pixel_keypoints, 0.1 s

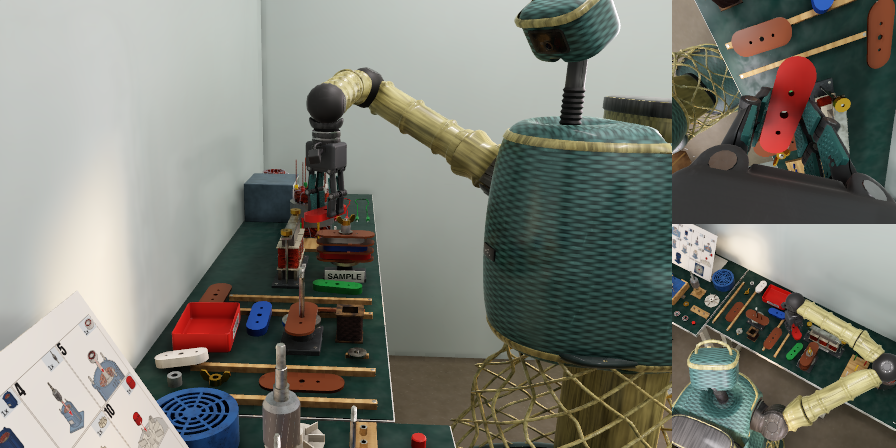R -23 -42 1322, -1 96 28, -81 -17 57, 41. Base. Camera 534, 2 -96 -27

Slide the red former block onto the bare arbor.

R485400460494484464475478456 B500500500
